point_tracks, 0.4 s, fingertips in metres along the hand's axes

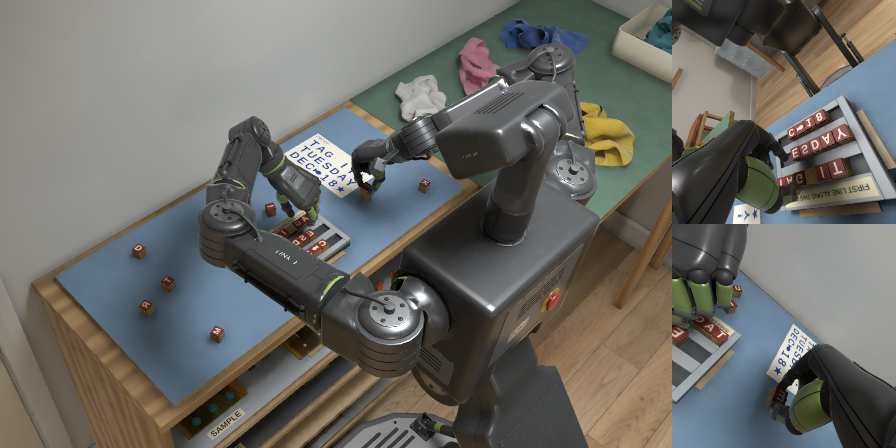R 65 -86 1617, -6 68 73, -74 -52 42, 7, tips 16 30 124, 16 60 125, 6 45 63, -10 42 56, -22 41 51. L -75 -15 1552, 3 50 86, -88 -40 26, 18, tips 15 -24 124, 15 -69 126, 6 -44 70, -10 -40 64, -21 -39 56. Base. Camera 1203, 6 -68 -73
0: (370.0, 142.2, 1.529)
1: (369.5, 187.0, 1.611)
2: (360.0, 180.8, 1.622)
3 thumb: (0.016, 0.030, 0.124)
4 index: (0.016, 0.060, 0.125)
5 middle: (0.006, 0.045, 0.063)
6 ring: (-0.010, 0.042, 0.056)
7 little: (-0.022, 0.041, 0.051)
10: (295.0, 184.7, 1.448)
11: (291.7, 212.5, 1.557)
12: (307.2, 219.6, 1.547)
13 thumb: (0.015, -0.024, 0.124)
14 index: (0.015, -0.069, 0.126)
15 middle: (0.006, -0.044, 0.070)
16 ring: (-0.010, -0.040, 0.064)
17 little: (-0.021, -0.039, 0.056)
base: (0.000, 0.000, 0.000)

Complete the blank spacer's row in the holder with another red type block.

0: (342.0, 173.4, 1.458)
1: (341.3, 217.5, 1.542)
2: (334.5, 212.4, 1.551)
3 thumb: (0.016, 0.044, 0.120)
4 index: (0.018, 0.046, 0.120)
6 ring: (-0.011, 0.042, 0.057)
7 little: (-0.021, 0.041, 0.051)
10: (278.0, 169.6, 1.489)
11: (266.8, 201.1, 1.589)
12: (283.9, 199.3, 1.596)
13 thumb: (0.015, -0.025, 0.124)
14 index: (0.015, -0.070, 0.126)
15 middle: (0.006, -0.044, 0.073)
16 ring: (-0.010, -0.040, 0.065)
17 little: (-0.021, -0.039, 0.059)
